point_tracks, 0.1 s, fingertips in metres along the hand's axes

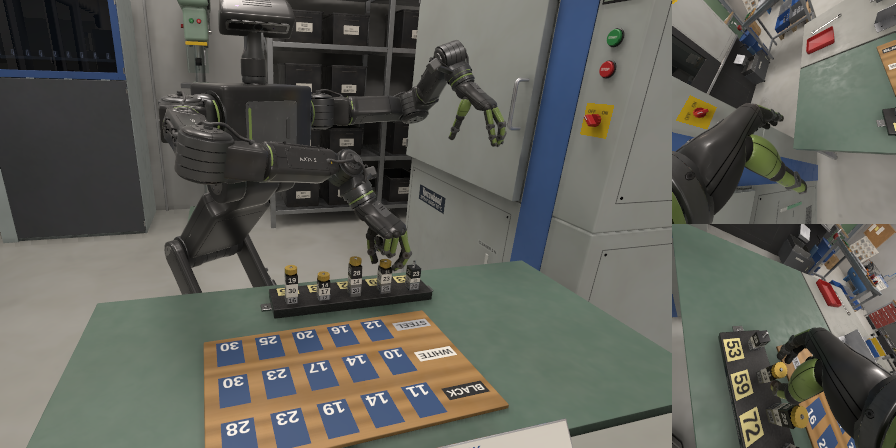R 109 81 906, -3 94 34, 87 19 -45, 35, tips 15 22 124, 24 71 125, 7 72 125, -9 39 63, -22 39 57. L 349 -218 1049, -4 94 34, -71 -26 65, 96, tips 15 12 123, 21 -106 124, 4 -106 125, -13 -107 122, -28 -104 102. Base. Camera 480, 3 -94 -34
0: (389.0, 207.7, 0.865)
1: (373.2, 256.9, 0.918)
2: (396.5, 262.8, 0.894)
3 thumb: (0.015, 0.022, 0.124)
4 index: (0.024, 0.071, 0.125)
5 middle: (0.007, 0.072, 0.125)
6 ring: (-0.009, 0.039, 0.063)
7 little: (-0.022, 0.039, 0.057)
10: (479.4, 87.7, 1.009)
11: (451.7, 134.6, 1.087)
12: (494.1, 140.4, 1.011)
13 thumb: (0.015, 0.012, 0.123)
14 index: (0.021, -0.106, 0.124)
15 middle: (0.004, -0.106, 0.125)
16 ring: (-0.013, -0.107, 0.122)
17 little: (-0.028, -0.104, 0.102)
base: (0.000, 0.000, 0.000)

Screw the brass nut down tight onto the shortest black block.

0: (389.1, 207.9, 0.865)
1: (372.3, 259.0, 0.908)
2: (397.5, 260.9, 0.903)
4 index: (0.024, 0.072, 0.125)
6 ring: (-0.009, 0.039, 0.064)
7 little: (-0.022, 0.039, 0.059)
10: (479.5, 87.8, 1.009)
11: (451.8, 134.6, 1.087)
12: (494.2, 140.5, 1.012)
